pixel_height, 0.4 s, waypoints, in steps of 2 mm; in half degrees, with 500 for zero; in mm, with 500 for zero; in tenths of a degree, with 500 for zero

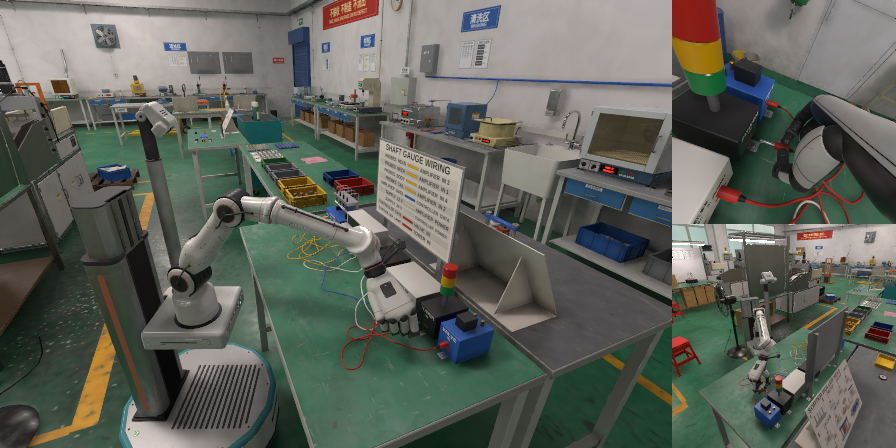R 207 703 769, 26 96 12, 32 3 -95, 0, tips 25 52 154, 26 79 156, 9 64 89, -15 61 79, -31 60 72. Base. Camera 1554, 0 42 91, 100 0 0

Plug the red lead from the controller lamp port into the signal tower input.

R406329425500500499500t501505498i501494498m500500500r500501500l501500500
